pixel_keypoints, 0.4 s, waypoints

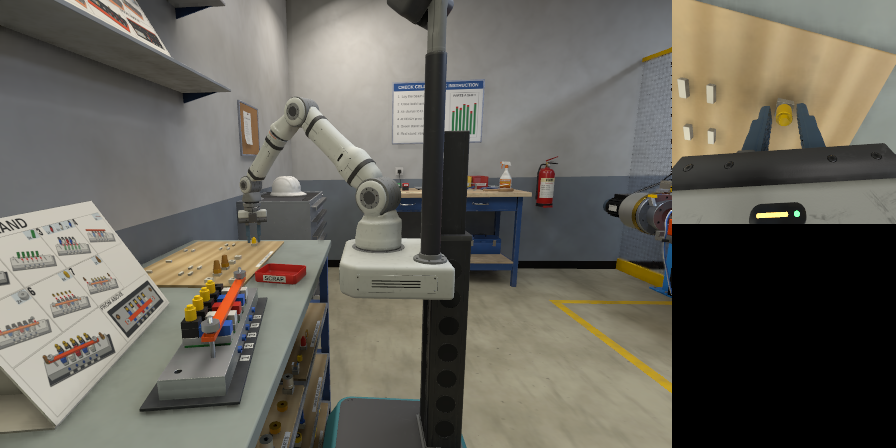R -336 63 1448, 2 98 17, 97 -6 24, 28. Base. Camera 347, -2 -98 -18

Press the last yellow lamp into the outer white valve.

R416478500415522502421521498 B500500500
